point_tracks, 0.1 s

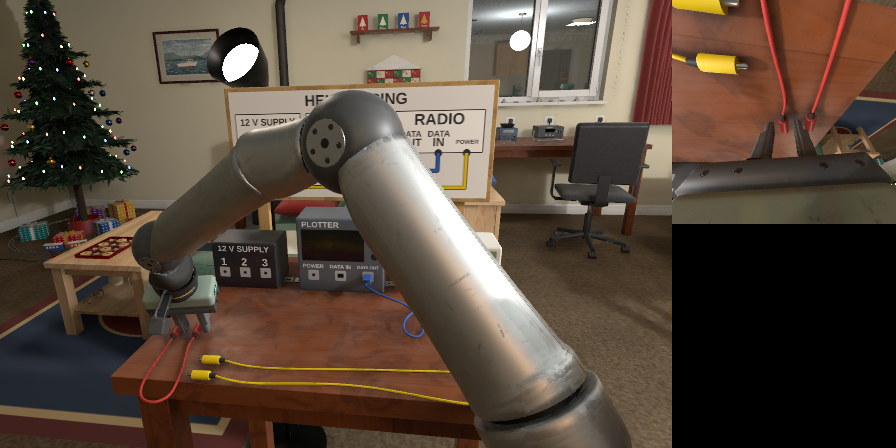R -259 187 784, -1 69 72, -100 5 -6, 27. Base. Camera 425, -3 -95 -30
0: (177.6, 286.3, 0.698)
1: (207.2, 323.7, 0.786)
2: (181.4, 325.3, 0.783)
base: (0.000, 0.000, 0.000)

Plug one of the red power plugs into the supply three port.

0: (178.4, 288.8, 0.699)
1: (207.8, 325.9, 0.787)
2: (182.0, 327.5, 0.784)
